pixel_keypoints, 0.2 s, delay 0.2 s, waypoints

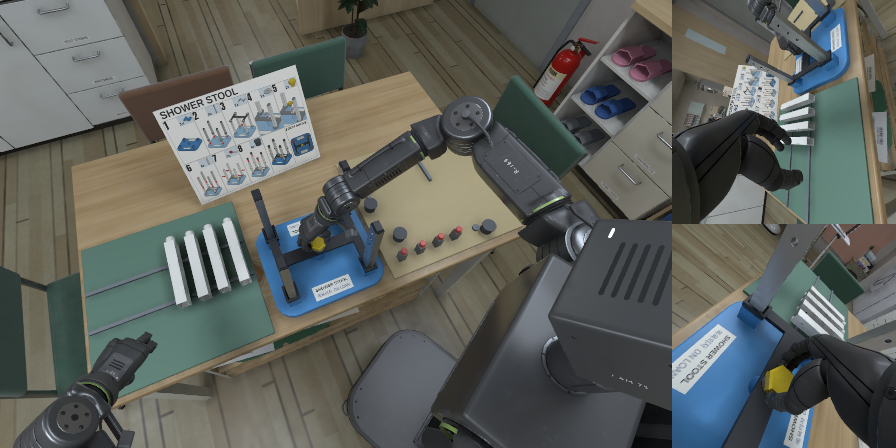R -48 52 917, 16 42 89, -94 34 1, 32, tips 13 18 104, 20 63 105, 6 63 105, -8 33 51, -18 33 46. L -370 255 640, -34 33 88, -38 81 -45, 35, tips 13 -16 105, 20 -63 106, 5 -63 106, -8 -34 56, -18 -33 50. Base. Camera 1683, 2 -47 -88

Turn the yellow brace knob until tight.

R474487513486533492476520510t501517496i499490498m499493498r500500498l500500498 L291704501292726498313678502t500500500r500500500l500500499 B500500500
